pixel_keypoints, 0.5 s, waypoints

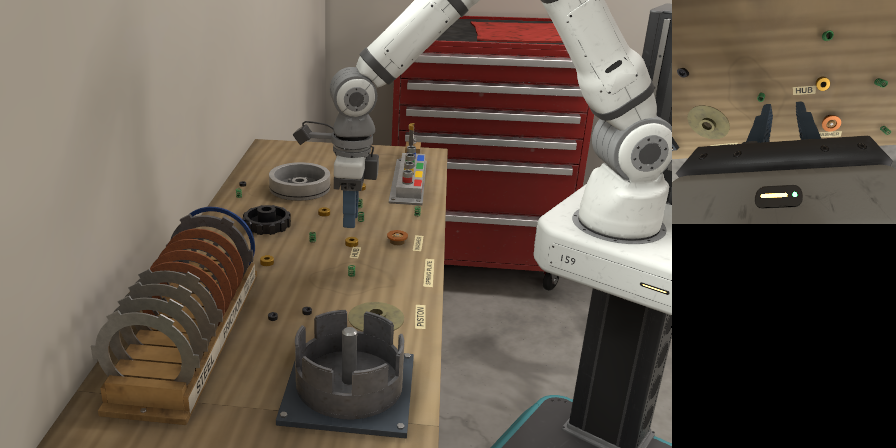R 26 -14 1327, -1 90 45, 14 -44 89, 31. Base. Camera 666, 0 -90 -44

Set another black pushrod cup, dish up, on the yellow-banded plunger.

R475460395473575397477551401
